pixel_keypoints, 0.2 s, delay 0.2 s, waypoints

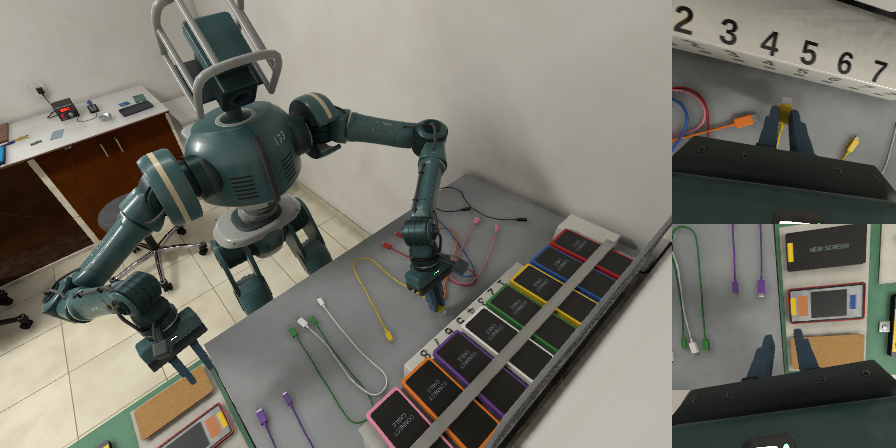R -276 294 677, 35 83 43, -69 54 -49, 28. L 249 197 831, 31 86 41, -78 48 -40, 15. Base. Camera 766, -10 -74 -66

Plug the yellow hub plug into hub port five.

R330655500 L594572480601634485607627478 B500500500
